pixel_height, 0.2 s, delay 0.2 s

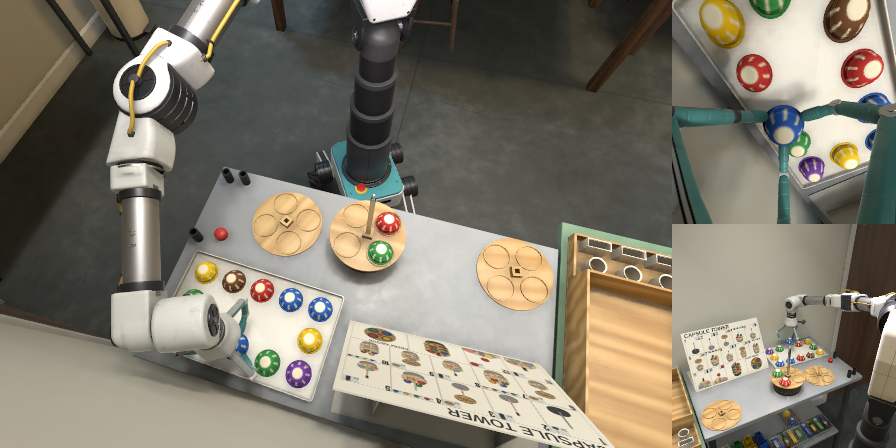R -223 845 94, -1 100 -1, 97 1 23, 48, tips 0 -30 169, 27 16 170, -27 15 170. Base. Camera 879, -1 91 41, 100 1 0

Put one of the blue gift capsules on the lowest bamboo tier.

R269313057501501500485t500506498i491494496m511494496 B500500500
